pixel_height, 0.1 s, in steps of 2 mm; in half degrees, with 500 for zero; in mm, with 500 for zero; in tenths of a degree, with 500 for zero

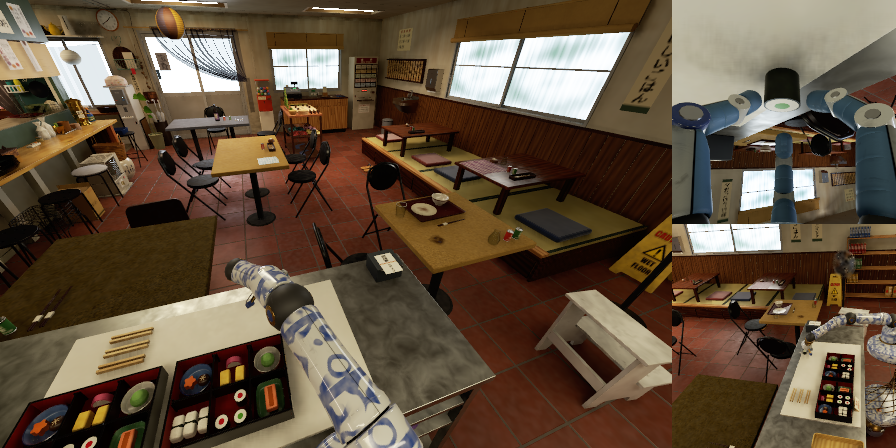R -207 747 686, 36 81 46, -43 -30 85, 46, tips 0 -31 146, 27 16 146, -27 15 146. Base. Camera 1597, 0 55 84, 100 0 0

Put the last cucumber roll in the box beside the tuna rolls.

R281287425500499500501t500500500i500500500m500500500 B500500500
